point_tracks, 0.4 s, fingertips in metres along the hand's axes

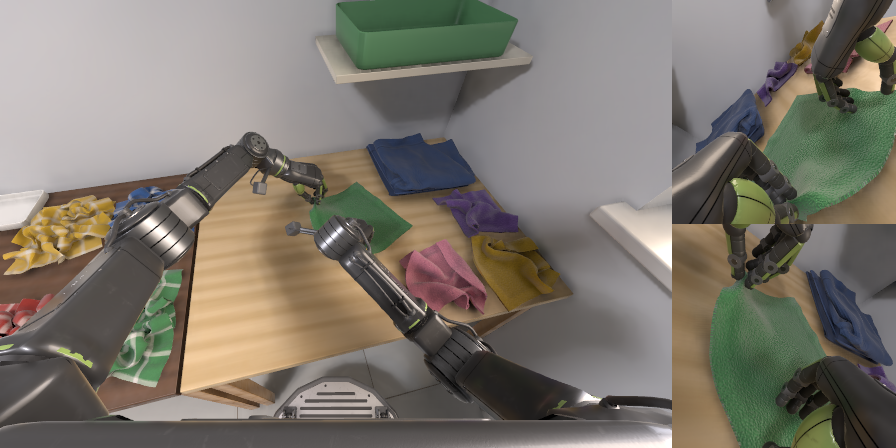R 37 66 686, 10 63 77, 30 -76 58, 36, tips 15 21 124, 21 72 125, 4 73 125, -12 73 122, -28 75 109. L -59 -66 746, 17 56 81, -98 16 10, 1, tips 12 -36 125, 18 -53 126, 3 -52 126, -13 -47 122, -27 -49 109. Base. Head 0 52. Camera 1393, 0 -61 -79
0: (346.1, 218.6, 0.594)
1: (346.3, 257.0, 0.669)
2: (352.0, 239.6, 0.702)
3 thumb: (0.015, 0.021, 0.124)
4 index: (0.021, 0.072, 0.125)
5 middle: (0.004, 0.073, 0.125)
6 ring: (-0.012, 0.073, 0.122)
7 little: (-0.028, 0.075, 0.109)
10: (302.9, 169.2, 0.648)
11: (310.8, 200.3, 0.747)
12: (318.1, 199.0, 0.745)
13 thumb: (0.012, -0.036, 0.125)
14 index: (0.018, -0.053, 0.126)
15 middle: (0.003, -0.052, 0.126)
16 ring: (-0.013, -0.047, 0.122)
17 little: (-0.027, -0.049, 0.109)
base: (0.000, 0.000, 0.000)
head: (-0.001, 0.905)

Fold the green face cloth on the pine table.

0: (346.1, 221.3, 0.602)
1: (346.3, 259.0, 0.677)
2: (352.0, 241.8, 0.710)
6 ring: (-0.012, 0.073, 0.121)
10: (303.1, 169.2, 0.648)
11: (311.1, 200.2, 0.746)
12: (317.9, 199.0, 0.744)
13 thumb: (0.019, -0.069, 0.109)
14 index: (0.019, -0.034, 0.118)
15 middle: (0.005, -0.041, 0.120)
16 ring: (-0.013, -0.048, 0.122)
